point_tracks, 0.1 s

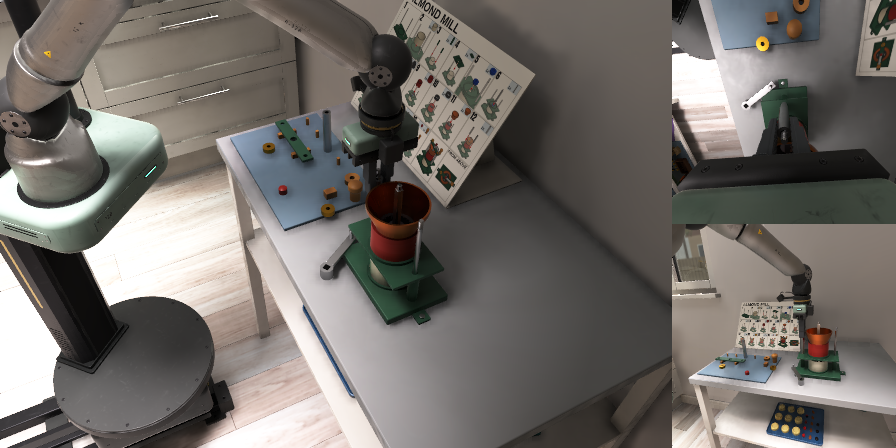R 69 -66 965, 1 71 71, 90 -31 30, 17. Camera 806, -1 -71 -71
0: (380.0, 123.6, 0.880)
1: (366.7, 186.7, 0.959)
2: (386.3, 180.2, 0.970)

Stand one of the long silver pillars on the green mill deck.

0: (380.0, 123.6, 0.880)
1: (362.7, 188.0, 0.957)
2: (390.2, 178.9, 0.972)
